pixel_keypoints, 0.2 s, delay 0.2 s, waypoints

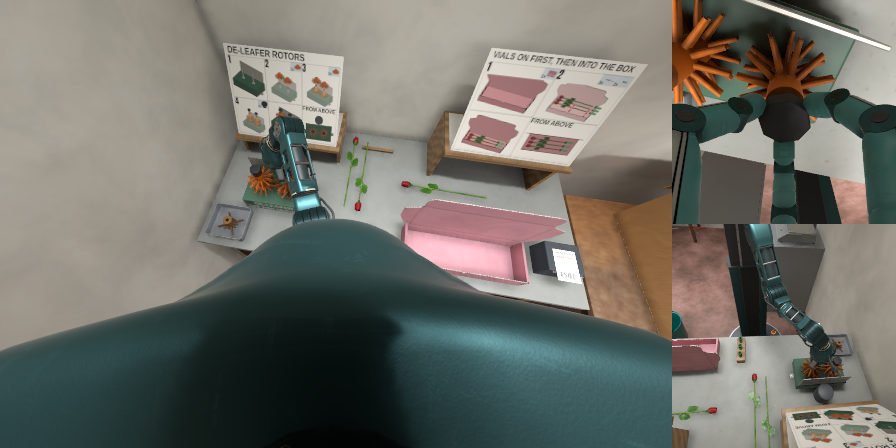R -188 -184 810, 0 38 93, 92 37 -14, 34, tips 0 -25 152, 23 13 152, -22 13 153. Base. Camera 863, 0 -38 -93

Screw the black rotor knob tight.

R439389499443419499452426500t500524488i470482482m530482481 B500500500
